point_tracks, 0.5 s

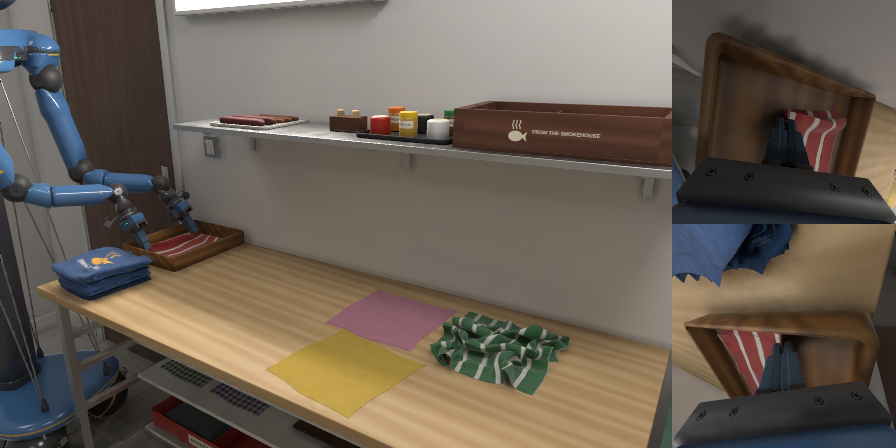R -704 86 2022, 45 89 9, -73 31 61, 4. L -575 26 2206, 54 81 22, 72 -31 -62, 4. Base. Camera 724, -2 -95 -30
0: (129.5, 217.5, 2.012)
1: (146.8, 245.3, 2.015)
2: (143.6, 247.1, 2.029)
10: (175.1, 205.1, 2.180)
11: (194.7, 228.5, 2.199)
12: (191.5, 230.3, 2.214)
base: (0.000, 0.000, 0.000)

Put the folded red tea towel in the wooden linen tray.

0: (129.5, 217.7, 2.013)
1: (147.3, 245.3, 2.013)
2: (142.6, 247.8, 2.034)
10: (175.3, 205.1, 2.180)
11: (195.3, 228.3, 2.197)
12: (190.6, 230.7, 2.218)
